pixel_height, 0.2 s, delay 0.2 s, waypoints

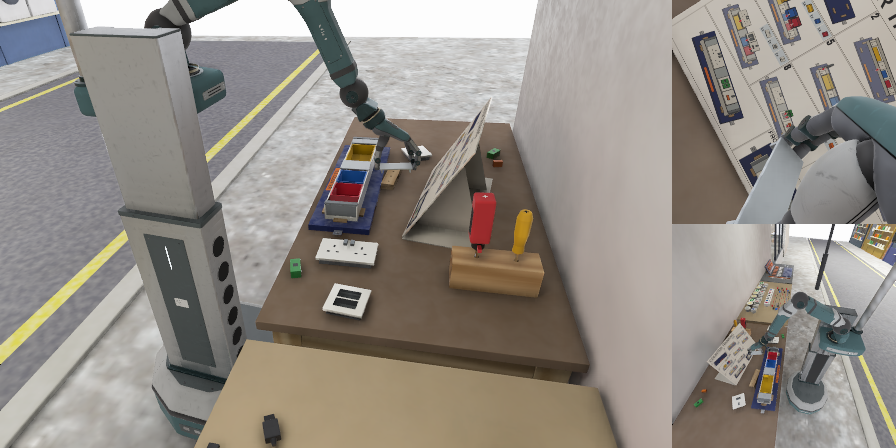R 153 556 1166, 1 99 -12, 100 -1 0, 89, tips 15 -4 124, 24 101 126, 6 99 125. Base. Camera 688, -2 54 84, 100 3 0

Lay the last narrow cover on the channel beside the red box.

R389167127500500500485t500507501i500499501m500495500 B501500500
